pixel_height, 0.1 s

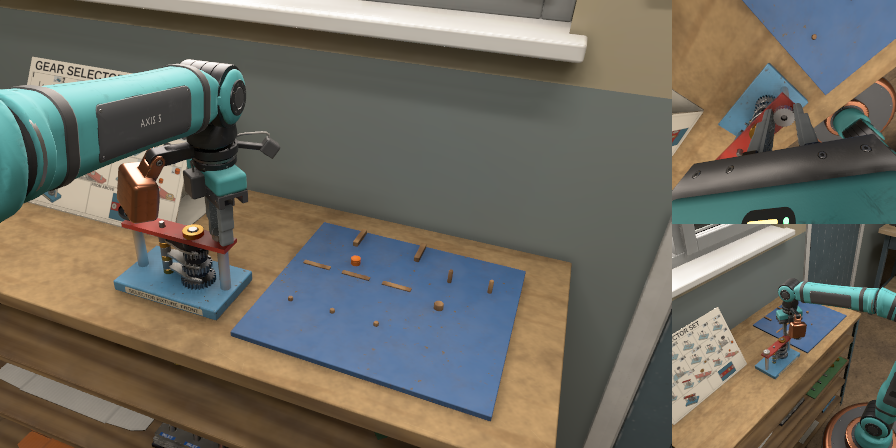R -166 488 766, 0 100 0, 58 0 -82, 27. Base. Camera 619, 1 52 85, 100 -3 0

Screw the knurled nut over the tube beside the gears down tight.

R220231131500566500491 B500500500
